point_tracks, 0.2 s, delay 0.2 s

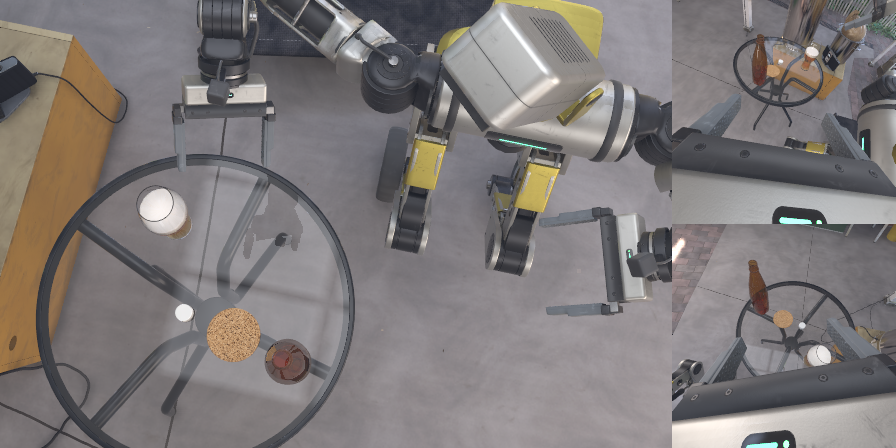R -161 -93 1126, -7 87 49, -96 7 -26, 110. L 297 58 1068, -84 13 53, -3 -98 18, 110. Camera 2178, 0 -20 -98
0: (223.1, 78.7, 1.067)
1: (267.8, 156.3, 1.143)
2: (177.5, 160.8, 1.109)
10: (644.1, 256.0, 1.004)
11: (548.1, 218.4, 1.080)
12: (556.2, 312.8, 1.056)

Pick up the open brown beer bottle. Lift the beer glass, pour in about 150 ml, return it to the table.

0: (226.5, 87.4, 1.098)
1: (269.7, 162.3, 1.175)
2: (182.0, 166.9, 1.141)
10: (634.7, 259.6, 1.036)
11: (542.1, 222.9, 1.111)
12: (549.8, 314.6, 1.088)
